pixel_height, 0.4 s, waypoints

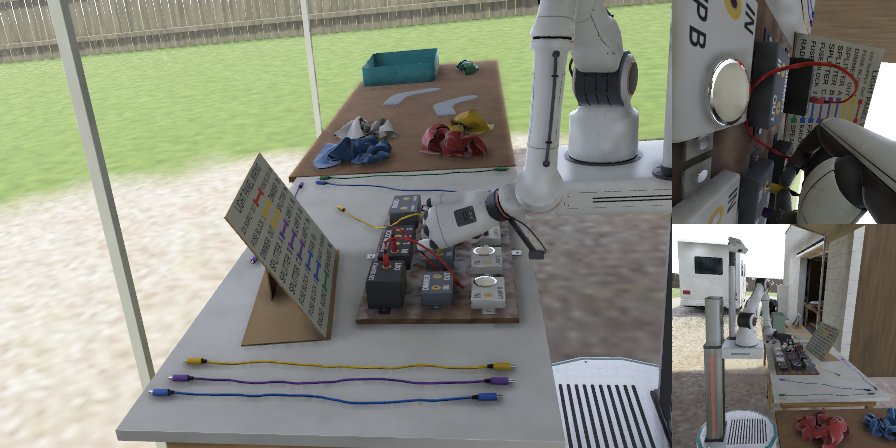R 154 626 1441, -21 54 81, -97 0 -25, 0, tips 23 52 155, 26 78 157, 9 64 89, -14 61 79, -31 59 72. Base. Camera 687, -4 36 93, 99 11 0

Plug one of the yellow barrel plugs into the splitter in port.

R437245055500500500501t502512495i502489494m500500500r499500500l501500500 B500500500
